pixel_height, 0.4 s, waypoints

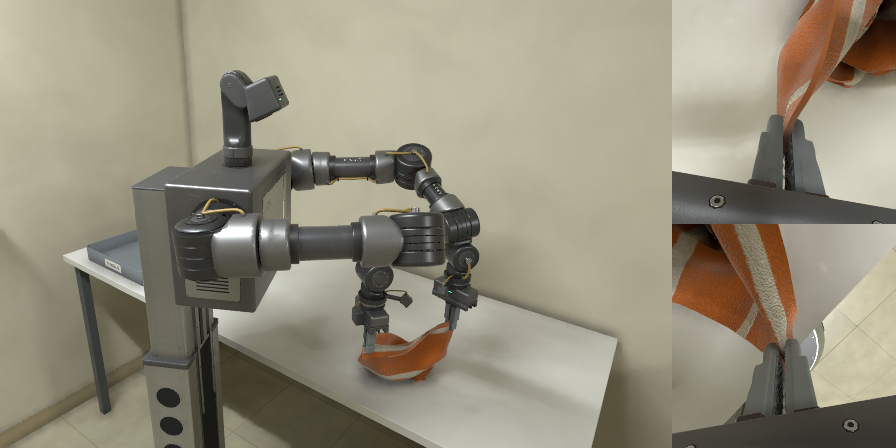R 108 715 1011, 0 100 0, 31 0 -95, 4. L 332 703 1106, 0 100 0, -63 0 78, 4. Base. Camera 850, 1 36 93, 100 -4 0

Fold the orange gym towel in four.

R372336173499475500496 L448305191501507500502 B500500500
